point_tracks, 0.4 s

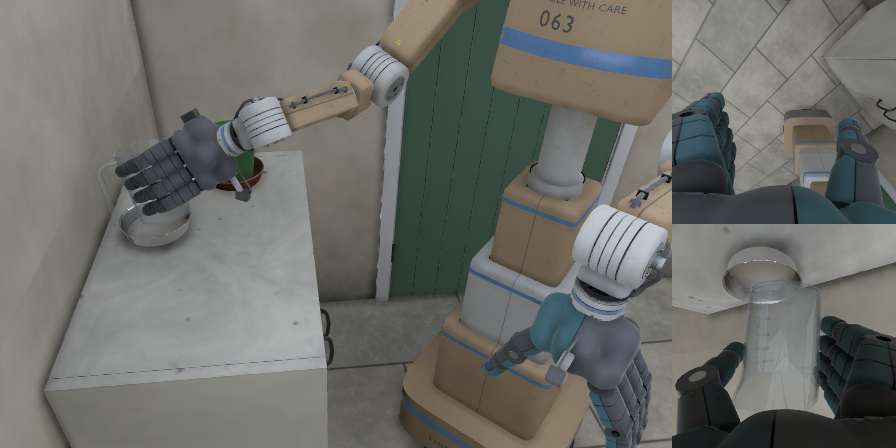R -344 -96 1070, -84 29 46, -28 48 -83, 106, tips 0 -71 180, 43 61 183, 14 61 183, -14 61 183, -43 61 183. L 307 238 753, 0 81 59, -78 -37 51, 156, tips 0 97 180, 43 -93 183, 14 -93 183, -14 -93 183, -43 -93 183. Camera 1626, 0 -81 -59
0: (203.2, 151.9, 1.015)
1: (175.1, 160.9, 1.122)
2: (139.5, 187.4, 1.018)
3: (0.000, -0.071, 0.180)
4: (0.043, 0.061, 0.183)
5: (0.014, 0.061, 0.183)
6: (-0.014, 0.061, 0.183)
7: (-0.043, 0.061, 0.183)
10: (582.2, 336.7, 0.682)
11: (499.1, 364.5, 0.798)
12: (626.5, 433.2, 0.708)
13: (0.000, 0.097, 0.180)
14: (0.043, -0.093, 0.183)
15: (0.014, -0.093, 0.183)
16: (-0.014, -0.093, 0.183)
17: (-0.043, -0.093, 0.183)

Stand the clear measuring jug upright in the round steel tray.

0: (198.8, 159.1, 1.057)
1: (162.0, 156.9, 1.144)
2: (136.1, 186.4, 1.059)
3: (0.000, -0.055, 0.181)
4: (0.043, 0.055, 0.183)
5: (0.014, 0.055, 0.183)
6: (-0.014, 0.055, 0.183)
7: (-0.043, 0.055, 0.183)
10: (582.2, 336.7, 0.682)
11: (499.2, 364.5, 0.797)
12: (626.6, 433.2, 0.708)
